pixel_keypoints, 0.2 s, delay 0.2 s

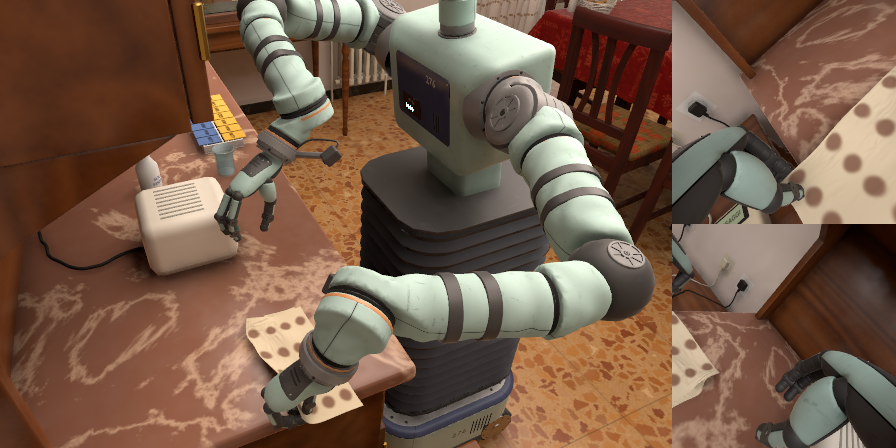R -130 8 768, -8 87 49, -79 25 -56, 36, tips 13 15 105, 18 64 105, 3 64 105. L -45 233 627, 13 66 74, 90 -40 19, 0, tips 13 -31 105, 18 -42 106, 4 -42 105. Camera 584, 0 -80 -60

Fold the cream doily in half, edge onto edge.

R440342553453439559428457552t500500500i500501500m500500500 L439706494476763501423797477t500522500i499473500m499472500
